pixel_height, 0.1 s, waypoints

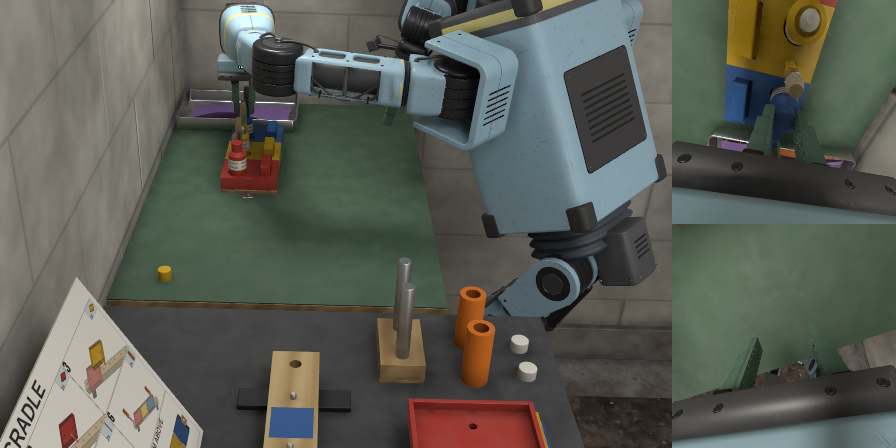R 142 757 1780, -26 97 4, 15 0 99, 54. L -186 789 1868, 0 100 -1, -100 0 0, 23. Base. Camera 898, 2 50 86, 100 -3 0

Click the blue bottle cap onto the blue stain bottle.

R389113141 L243112097500500500478 B500500500
